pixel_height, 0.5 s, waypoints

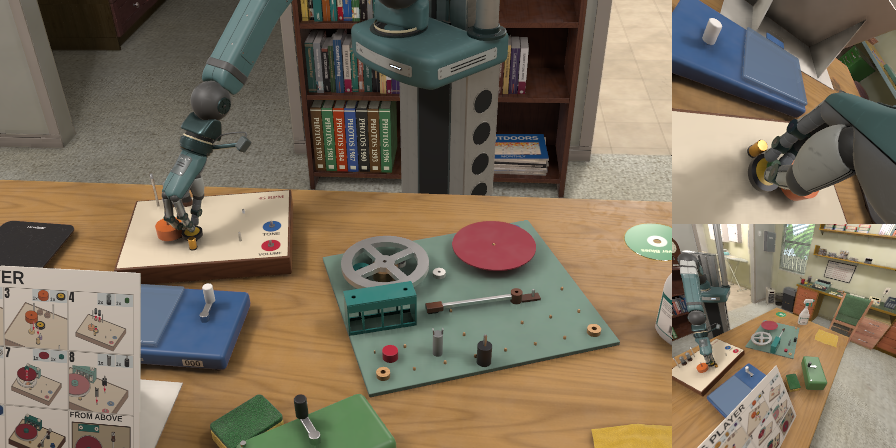R -337 835 1237, 0 100 0, -64 0 -77, 3, tips 14 36 124, 24 53 126, 6 56 126. Base. Camera 924, -4 57 82, 100 6 0

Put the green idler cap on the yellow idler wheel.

R189223085500500500497t500509497i499498499m500494497
